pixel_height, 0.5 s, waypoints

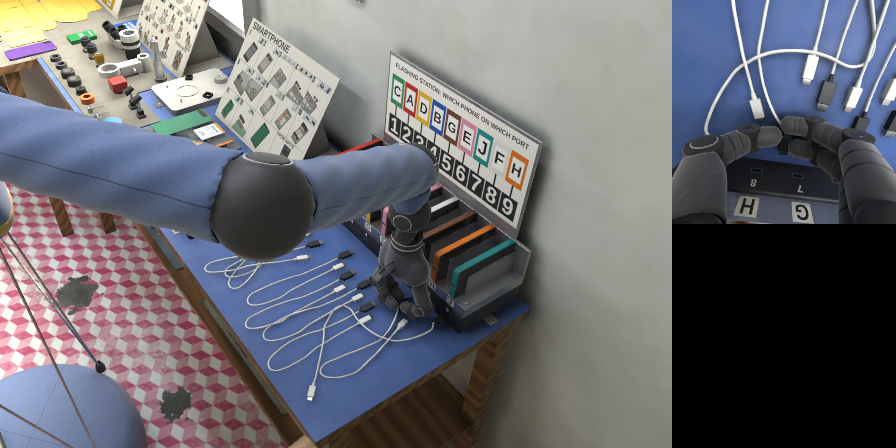R 147 991 877, 2 100 3, -66 -1 75, 3, tips 0 -14 159, 15 6 159, -15 16 161. Base. Camera 1001, 1 66 75, 100 -1 0

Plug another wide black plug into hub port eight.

R399307004500500500497t500505496i500499498m500493497 B500500500
